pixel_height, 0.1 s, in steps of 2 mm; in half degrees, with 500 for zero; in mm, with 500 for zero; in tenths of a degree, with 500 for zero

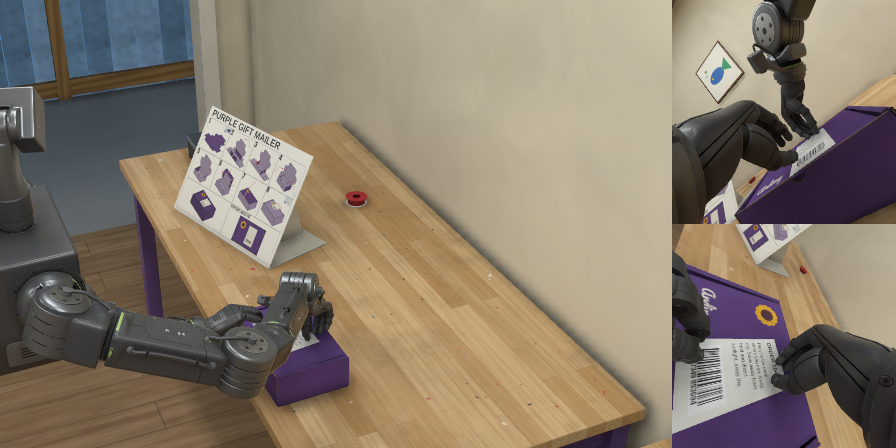R -58 1249 1709, 0 100 1, 26 -1 96, 12, tips 12 27 104, 18 52 105, 3 52 105, -10 52 102, -23 54 92. L -160 1229 1678, 69 64 34, -57 77 -29, 14, tips 13 -26 105, 18 -52 105, 3 -52 105, -11 -53 102, -23 -55 92. Base. Camera 2118, 0 50 87, 100 0 0

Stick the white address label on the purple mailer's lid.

R308333432499500500503t501499500i500502500m500503501r500500500l500501500 L255317452493504512501t499501500i500500500m500500500r500500500l500500500 B500500500
